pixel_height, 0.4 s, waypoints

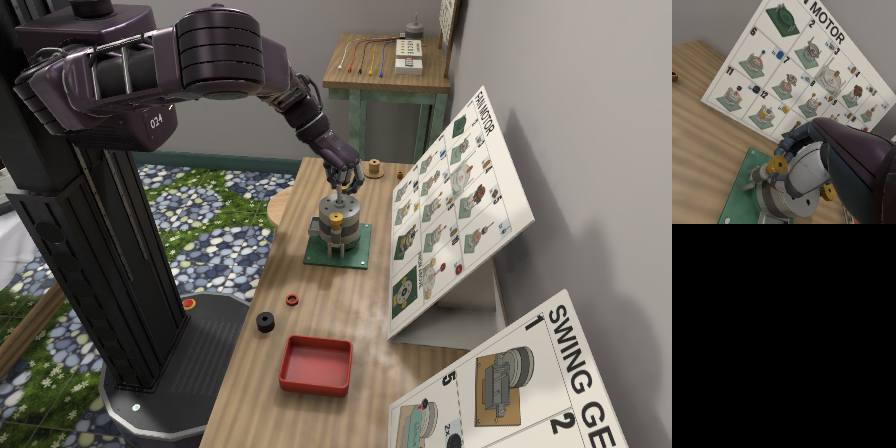R 15 467 693, 0 100 0, 93 0 -36, 18, tips 13 24 104, 21 54 105, 5 54 105, -8 36 47, -18 35 43. Base. Camera 578, 0 63 78, 100 0 0

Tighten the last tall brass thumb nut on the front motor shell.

R342185111500501500511t500494500i500505500m500506500r500500501l500500500 B500500500
